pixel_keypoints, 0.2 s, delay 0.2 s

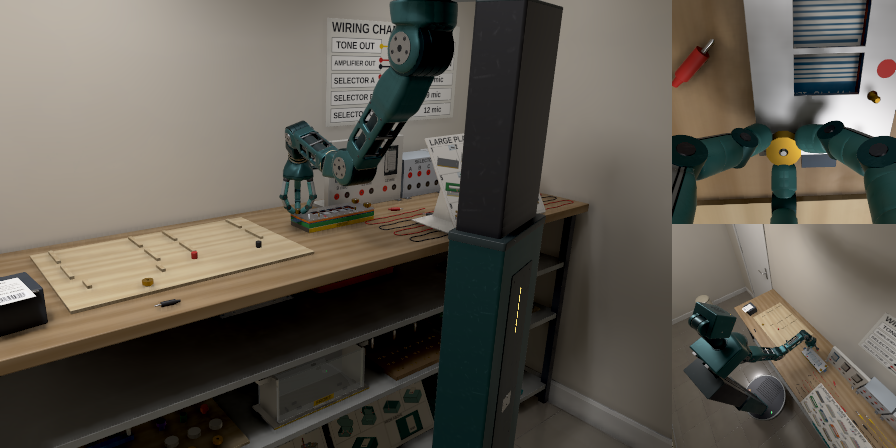R -115 -47 1668, -2 96 29, 9 29 -95, 20, tips 0 -19 153, 16 9 152, -16 9 152. Base. Camera 503, 2 -96 -29

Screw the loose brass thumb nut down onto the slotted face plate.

R461417500463475493458477507t500521488i476486483m526485482 B500500500
